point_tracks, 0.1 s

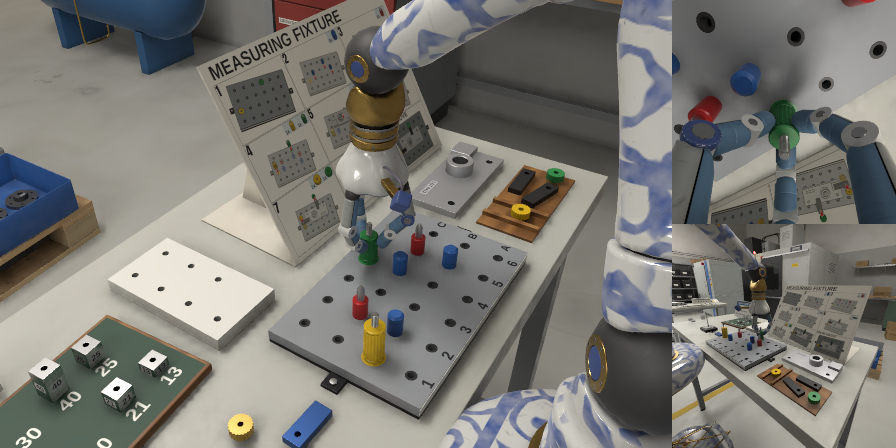R 45 18 871, 0 81 59, -98 -11 15, 18, tips 0 -17 146, 15 8 146, -14 10 146. Base. Camera 593, -1 -80 -60
0: (371.7, 159.8, 0.801)
1: (382.2, 237.9, 0.868)
2: (354.5, 234.6, 0.874)
3: (0.000, -0.017, 0.146)
4: (0.015, 0.008, 0.146)
5: (-0.014, 0.010, 0.146)
base: (0.000, 0.000, 0.000)

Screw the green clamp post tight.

0: (371.4, 159.3, 0.802)
1: (375.7, 239.0, 0.867)
2: (361.7, 232.7, 0.878)
3: (0.000, 0.002, 0.135)
4: (-0.010, -0.005, 0.129)
5: (0.010, -0.007, 0.128)
base: (0.000, 0.000, -0.001)
